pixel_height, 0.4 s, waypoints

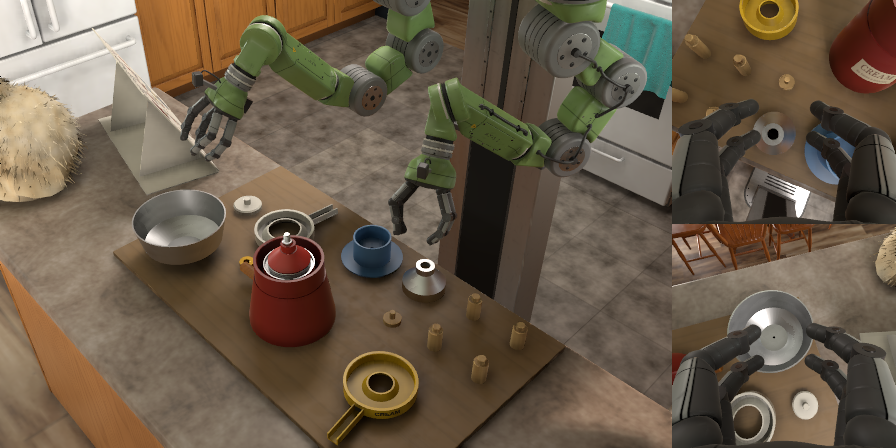R -294 807 1273, -57 76 -30, -47 -1 88, 45, tips 18 -30 146, 18 31 147, -18 31 146, -18 -30 147. L 143 893 1087, -23 85 -48, -91 0 42, 51, tips 18 33 147, 18 -33 147, -18 -33 146, -18 33 146. Base. Camera 1057, -1 63 78, 100 1 0

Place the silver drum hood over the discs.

R197144250500500500499i500500500m500499500r500500500 L427241136501494498499t500500500i500500500m500500500r500500500 B500500500
